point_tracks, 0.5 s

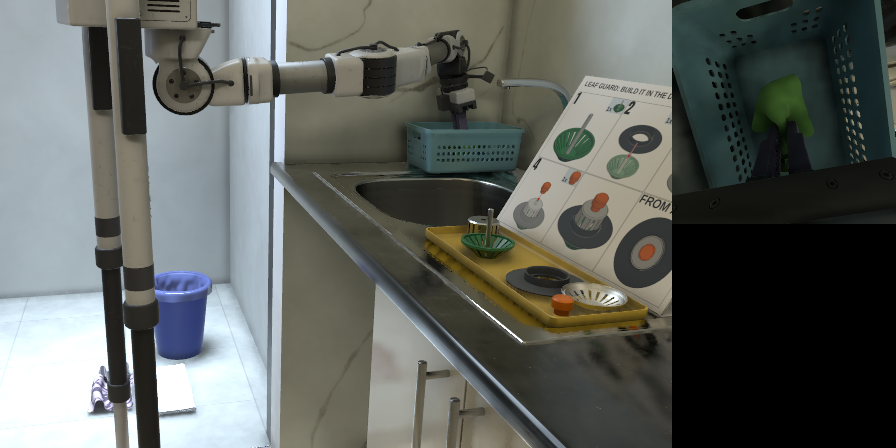R 308 -212 1720, 20 92 33, 29 26 -92, 9. Base. Camera 1196, 4 -96 -28
0: (454.0, 88.0, 1.681)
1: (458.2, 135.5, 1.733)
2: (463.6, 137.2, 1.706)
base: (0.000, 0.000, 0.000)

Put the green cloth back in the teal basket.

0: (455.9, 107.6, 1.699)
1: (460.5, 154.1, 1.749)
2: (465.1, 155.8, 1.727)
